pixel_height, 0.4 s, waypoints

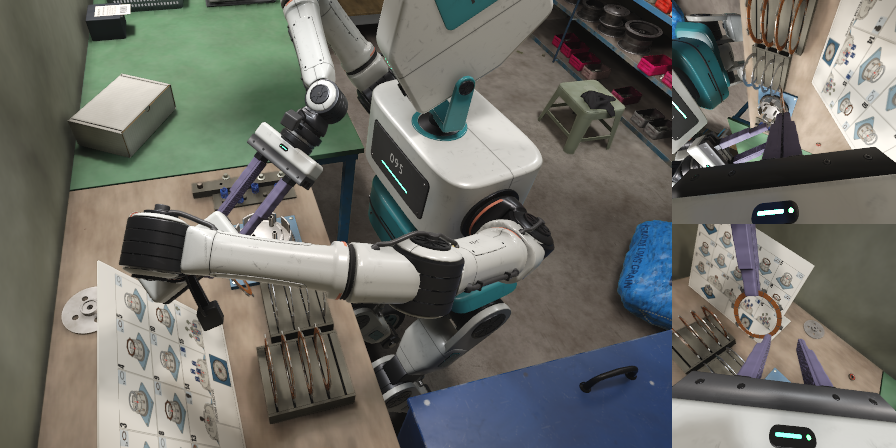R -146 638 575, -59 61 -53, -74 -15 65, 48. L -149 615 453, 8 85 53, -76 39 -52, 1. Base. Camera 855, 3 74 67, 100 -5 0

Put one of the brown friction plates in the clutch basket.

R236219217500500500500 L213250230525480491499 B500500500
